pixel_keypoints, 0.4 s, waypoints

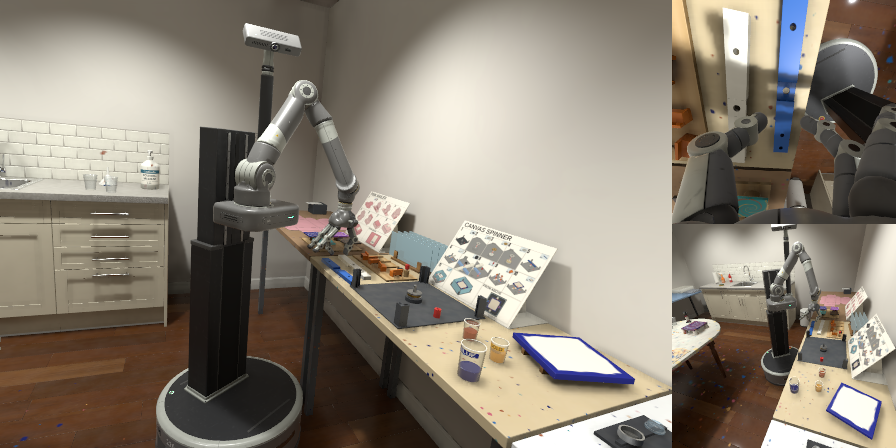R 13 110 1590, -13 98 18, -88 -3 -47, 45, tips 0 -35 176, 30 123 158, 0 33 178, -30 121 160. Base. Camera 516, 10 -97 -20

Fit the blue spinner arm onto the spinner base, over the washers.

R503514510507554511491554509t500500500i500502498m500500500r500504496 B500500500
